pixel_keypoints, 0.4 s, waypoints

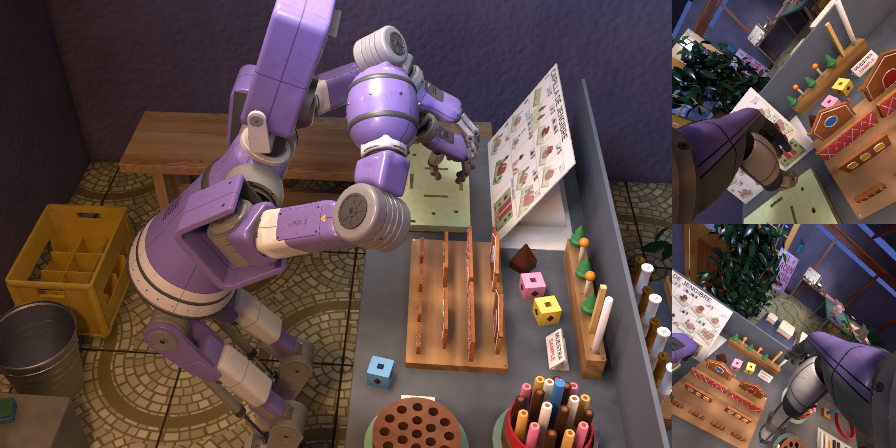R 185 -145 1488, 3 75 66, 99 5 -10, 96, tips 15 -12 123, 21 106 124, 4 106 125, -13 107 122. L 252 -108 1824, 6 58 81, -99 -4 10, 31, tips 15 -23 124, 24 -68 126, 6 -70 125, -10 -40 66. Base. Camera 2171, -3 -75 -66

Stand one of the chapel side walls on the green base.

R604295500568378500632381500 L612466498600505502620506502t499499500i500502500m500503500r500500500
